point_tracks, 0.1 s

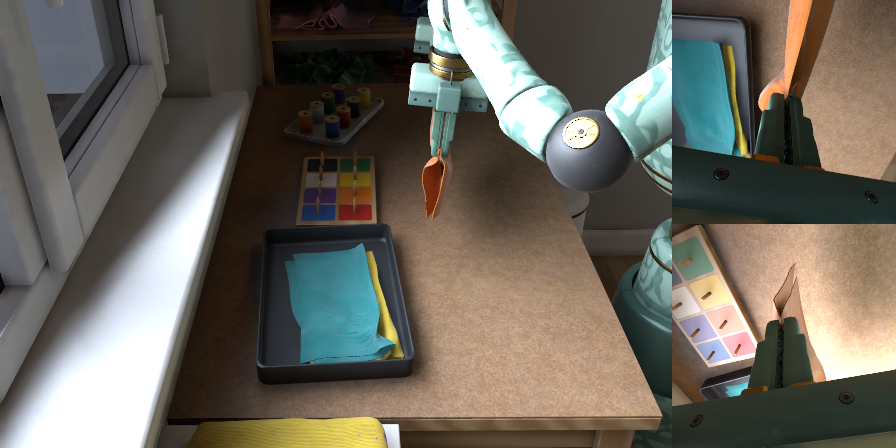R 181 -228 1294, -7 83 55, 99 13 -8, 2. L 156 -115 1121, -5 83 55, 99 12 -8, 3. Base. Camera 715, -3 -84 -54
0: (450.4, 23.1, 1.228)
1: (433.4, 90.3, 1.295)
2: (446.3, 91.8, 1.293)
10: (450.5, 70.5, 1.056)
11: (447.0, 147.2, 1.121)
12: (431.9, 145.6, 1.122)
base: (0.000, 0.000, 0.000)

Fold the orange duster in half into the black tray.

0: (450.2, 23.6, 1.228)
1: (433.8, 90.9, 1.295)
2: (445.3, 92.3, 1.293)
10: (450.1, 70.8, 1.055)
11: (446.8, 147.5, 1.120)
12: (431.3, 145.9, 1.122)
